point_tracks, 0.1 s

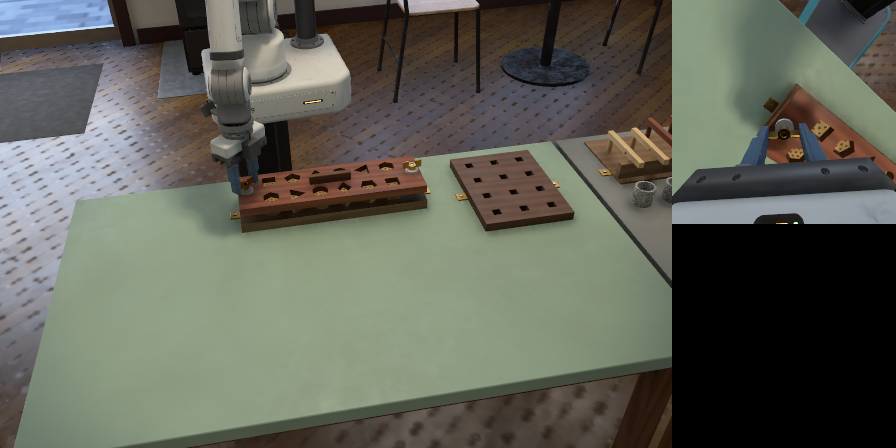R -191 -88 1381, 4 78 62, 62 -51 60, 41. Base. Camera 1642, -4 -79 -62
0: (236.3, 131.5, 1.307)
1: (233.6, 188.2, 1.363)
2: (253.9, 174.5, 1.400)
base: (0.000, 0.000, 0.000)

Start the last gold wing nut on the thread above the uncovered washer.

0: (236.2, 130.3, 1.305)
1: (230.9, 188.8, 1.357)
2: (256.2, 171.9, 1.403)
